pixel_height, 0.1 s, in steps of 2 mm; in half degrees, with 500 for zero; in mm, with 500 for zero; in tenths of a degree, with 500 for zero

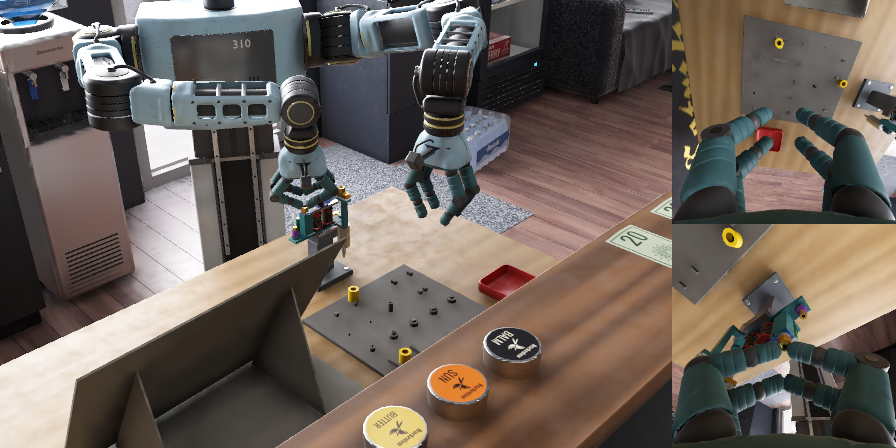R -79 665 1252, -2 98 20, -99 0 -12, 4, tips 19 -10 108, 19 11 107, -19 6 107, -19 -6 107. L 146 579 1067, -1 100 0, -79 0 62, 24, tips 19 20 131, 19 -20 131, -19 -20 131, -19 20 131. Base. Camera 1639, -1 49 87, 100 3 0

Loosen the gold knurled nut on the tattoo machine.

R296207486501424500496t500504498i500495497m500496497r500503498 L439208530500500500501t500500500i500500500m500500500r500500500 B500500500
